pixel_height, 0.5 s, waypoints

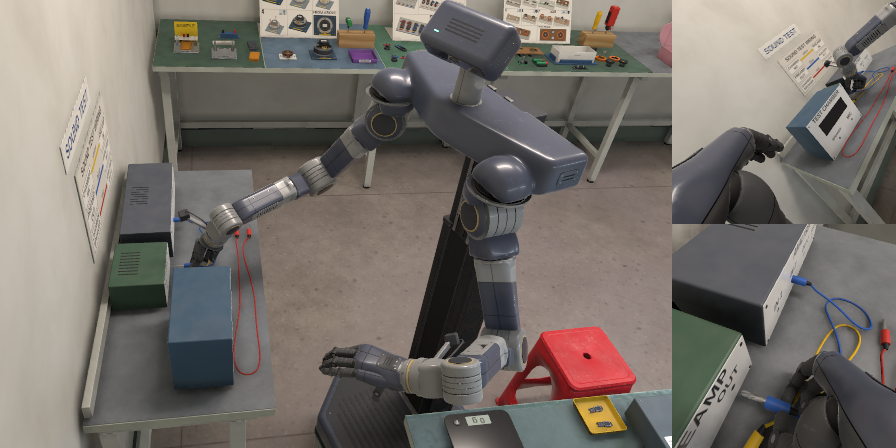R -306 1173 1226, -36 86 -37, -16 33 93, 2, tips 18 34 106, 19 57 108, 7 45 63, -10 43 56, -22 42 51. L 118 943 710, -39 90 19, 81 44 -39, 96, tips 15 12 123, 21 -106 124, 4 -106 125, -13 -107 122, -28 -104 102. Base. Camera 1198, 6 62 78, 100 -9 0

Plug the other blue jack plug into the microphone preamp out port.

R187268025499502500498t502510495i501491495m500500500r500500500l500500500 L353376256 B500500500
